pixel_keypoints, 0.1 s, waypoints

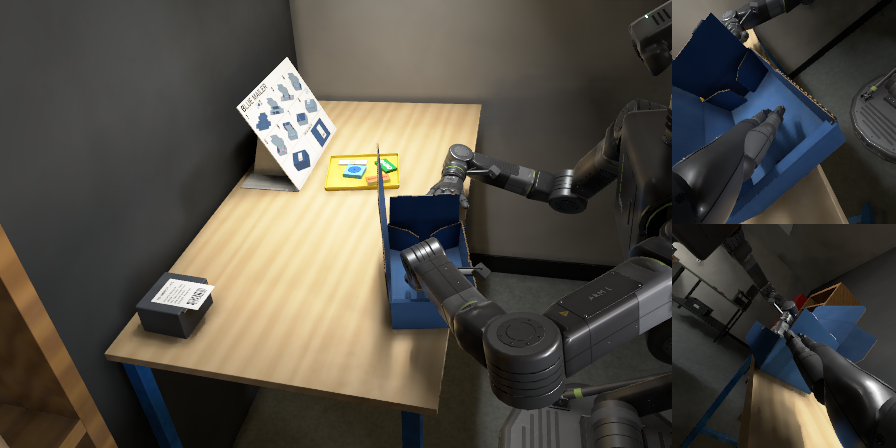R 283 4 1394, -16 98 -10, -31 -15 -94, 20, tips 56 104 74, 26 144 96, 8 135 117, -18 145 97, -40 122 85. L 199 191 1167, 3 88 47, -19 47 -86, 27, tips 56 -104 74, 27 -144 97, 0 -148 107, -17 -145 97, -40 -123 86. Base. Camera 1649, -9 -82 -57

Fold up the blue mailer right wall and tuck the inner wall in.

R615442470610516476607511467i501500500m496524477r500500500l499501499 L597569515595650511596638501t499500500i500500500m505508508r500501500l500500499 B500500500
